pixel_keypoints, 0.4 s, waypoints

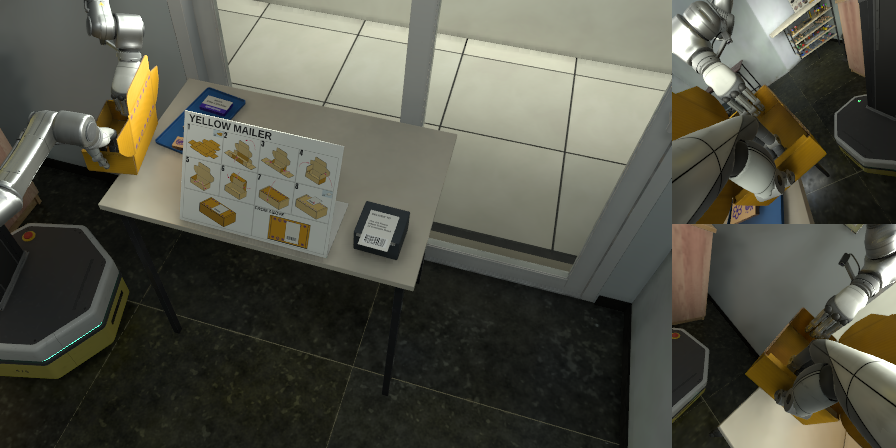R -617 -160 1645, 2 69 73, 1 -73 69, 4, tips 19 51 132, 25 71 135, 7 70 134, -11 69 131. L -599 -334 1780, 2 56 83, 17 -82 55, 3, tips 17 -43 133, 25 -64 136, 6 -63 136, -11 -61 131. Base. Camera 2090, -1 -61 -79

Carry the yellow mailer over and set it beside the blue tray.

R257358498270414500271408497t504532480i498480493m500494498r499498500 L281283496295327495293333498t504464480i497521491m500510495r500503499 B495491495
